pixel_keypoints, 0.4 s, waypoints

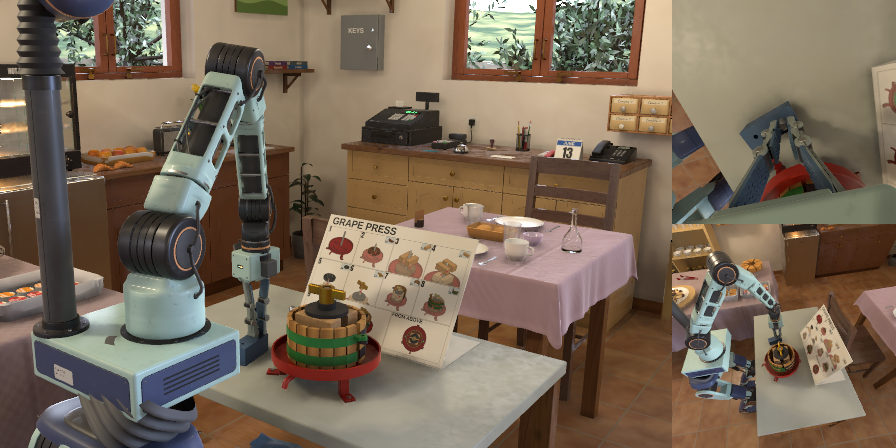R -180 233 1652, -1 97 23, 64 -17 75, 13. Base. Camera 674, 1 -97 -23

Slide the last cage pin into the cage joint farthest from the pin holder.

R423537489420615492427612486 B500500500
